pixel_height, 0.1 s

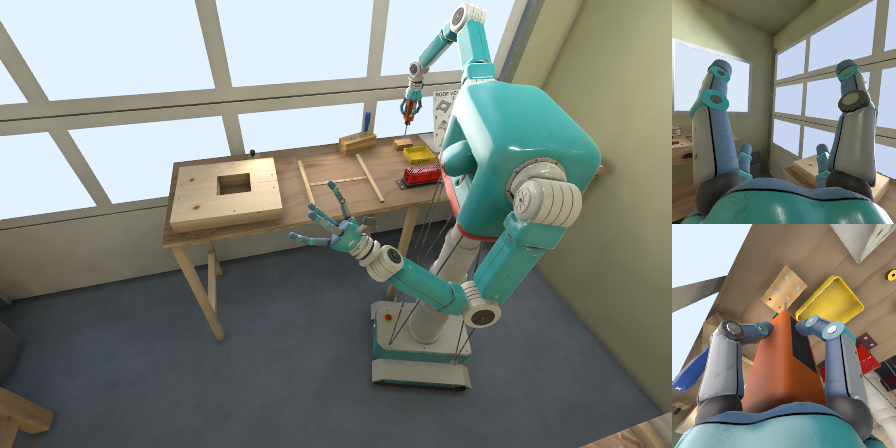R 383 707 1507, -2 100 2, 19 2 -98, 35, tips 0 -24 121, 25 0 121, 0 25 121, -23 0 121. L -39 491 538, -81 -51 29, 58 -65 49, 126, tips 0 73 123, 73 0 123, 0 -73 123, -73 0 123. Base. Camera 910, 2 70 71, 100 -3 0

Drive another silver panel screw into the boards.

R408112205500500500485t500530480i458500467m500458467r541500468 L312210419 B500500500
